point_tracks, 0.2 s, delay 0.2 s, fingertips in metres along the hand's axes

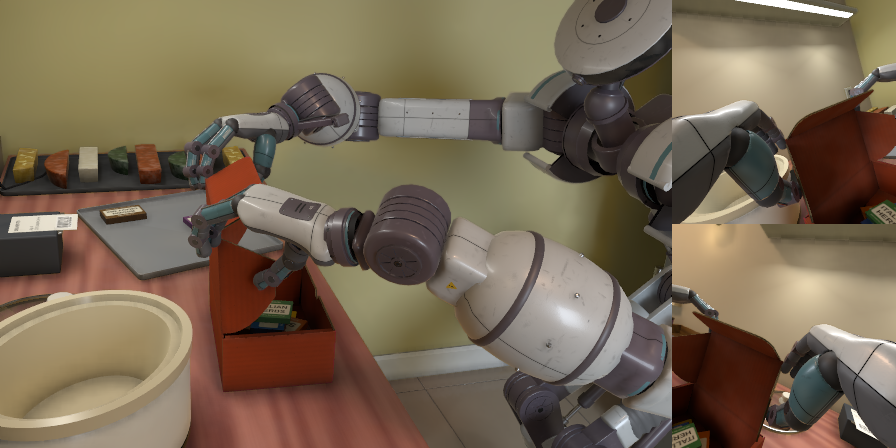R -180 -55 1194, -32 91 -25, -66 -41 -62, 59, tips 24 17 153, 28 95 154, 6 98 155. L -125 43 953, -54 52 66, 77 62 14, 60, tips 23 -16 154, 28 -96 154, 6 -97 155. Base. Camera 613, 5 -93 -37
0: (248.5, 121.9, 1.225)
1: (240.2, 199.0, 1.219)
2: (202.4, 177.2, 1.170)
3 thumb: (0.024, 0.017, 0.153)
4 index: (0.028, 0.095, 0.154)
5 middle: (0.006, 0.098, 0.155)
10: (283.4, 206.0, 0.874)
11: (261.3, 276.3, 0.959)
12: (211.3, 237.5, 0.948)
13 thumb: (0.023, -0.016, 0.154)
14 index: (0.028, -0.096, 0.154)
15 middle: (0.006, -0.097, 0.155)
base: (0.000, 0.000, 0.000)

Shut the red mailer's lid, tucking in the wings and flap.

0: (240.9, 128.2, 1.210)
1: (247.7, 205.7, 1.196)
2: (209.2, 188.9, 1.145)
3 thumb: (0.024, 0.021, 0.153)
4 index: (0.030, 0.098, 0.155)
5 middle: (0.006, 0.097, 0.154)
10: (268.4, 206.0, 0.888)
11: (264.1, 266.9, 0.986)
12: (215.5, 232.9, 0.982)
13 thumb: (0.024, -0.021, 0.153)
14 index: (0.030, -0.097, 0.155)
15 middle: (0.006, -0.098, 0.155)
